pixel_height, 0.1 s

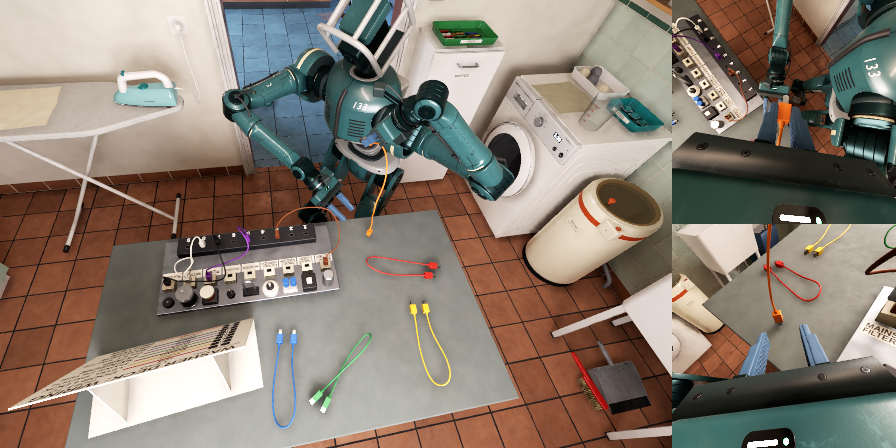R 89 880 657, 73 49 -47, -55 2 -84, 43. L 121 551 650, -46 81 36, 61 0 79, 17. Base. Camera 968, 5 82 57, 100 -6 0

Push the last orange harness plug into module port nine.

L366138423500489498483 B500500500
